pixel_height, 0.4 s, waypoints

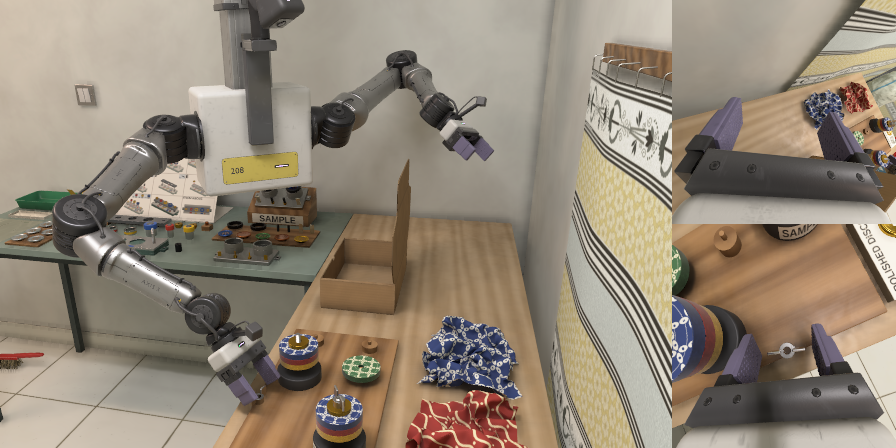R -156 656 889, 58 75 -32, -49 0 -87, 63. L 372 324 1429, 54 55 -64, -66 -20 -73, 94. Base. Camera 706, 0 34 94, 100 1 0

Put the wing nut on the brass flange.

R259391035500500500477 L477152382 B500500500
